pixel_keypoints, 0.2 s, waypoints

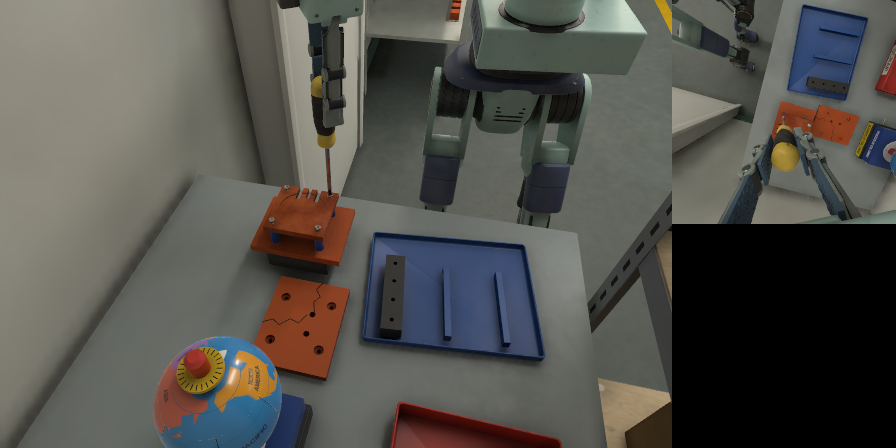R -10 -159 571, 2 66 75, 30 71 -64, 32. Base. Camera 589, -3 -66 -75

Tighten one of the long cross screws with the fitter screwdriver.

R487177501494306496488333505 B500500500
